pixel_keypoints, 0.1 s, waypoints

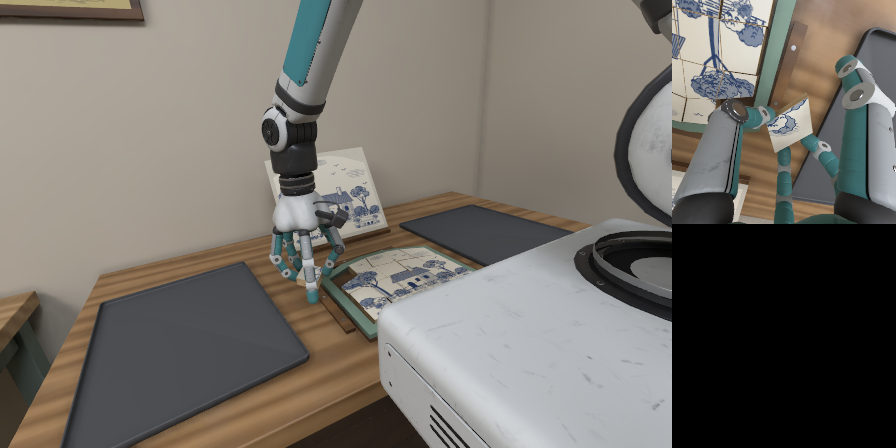R -49 84 582, 10 93 34, -98 3 20, 44, tips 0 -31 146, 89 -29 145, 17 24 146, -17 24 146, -100 -33 140. Base. Camera 341, -9 -94 -34

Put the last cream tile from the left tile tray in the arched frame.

R475469526495559523471556529t500505498i500500500m499495498r501496499l501500501 B500500500
